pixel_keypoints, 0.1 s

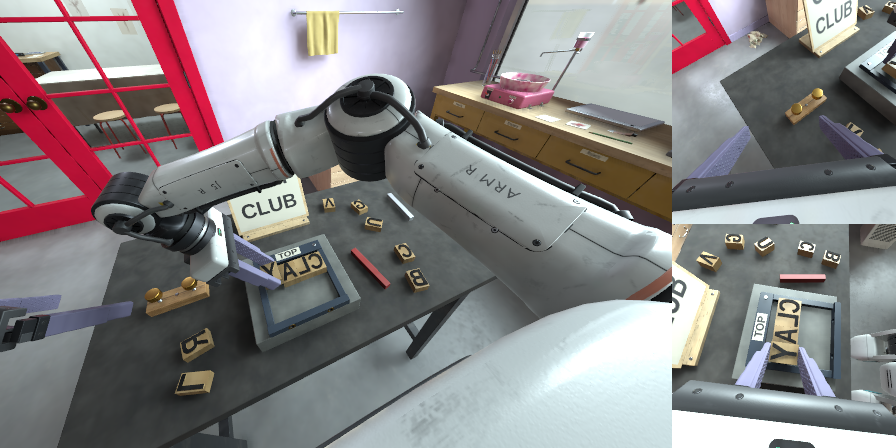R -141 102 475, 43 49 76, 42 64 -65, 49. L -435 143 389, 5 19 98, 100 7 -6, 128. Base. Camera 496, 0 -72 -70

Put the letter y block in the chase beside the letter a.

R390538510432556501438588516 L142647500 B500500500
